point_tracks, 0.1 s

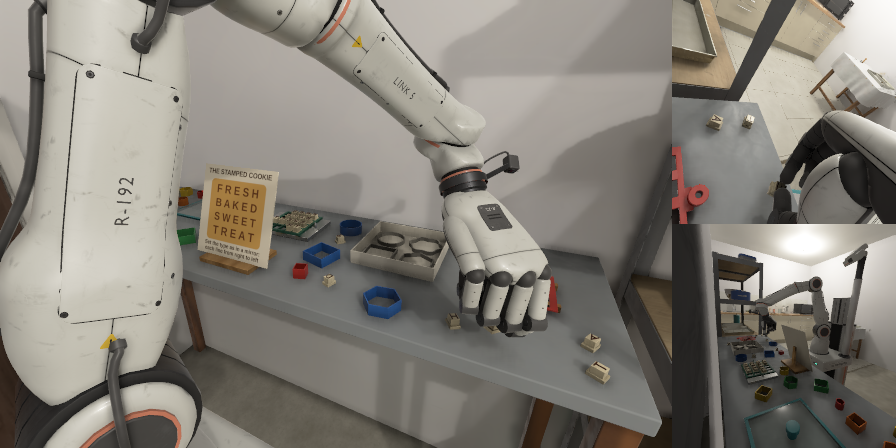R 228 146 490, 2 92 39, 27 37 -89, 0, tips 24 50 155, 26 80 157, 9 62 101, -14 57 90, -30 56 81. Base. Camera 1189, -2 -92 -39
0: (506.9, 249.8, 0.443)
1: (487.2, 319.0, 0.499)
2: (496.6, 327.7, 0.481)
3: (0.024, 0.050, 0.155)
4: (0.026, 0.080, 0.157)
5: (0.009, 0.062, 0.101)
6: (-0.014, 0.057, 0.090)
7: (-0.030, 0.056, 0.081)
base: (0.000, 0.000, 0.000)

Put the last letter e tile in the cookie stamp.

0: (488.3, 228.6, 0.453)
1: (469.1, 298.4, 0.510)
2: (480.2, 305.5, 0.494)
3: (0.025, 0.058, 0.152)
4: (0.027, 0.073, 0.153)
5: (0.009, 0.062, 0.096)
6: (-0.014, 0.057, 0.086)
7: (-0.029, 0.057, 0.079)
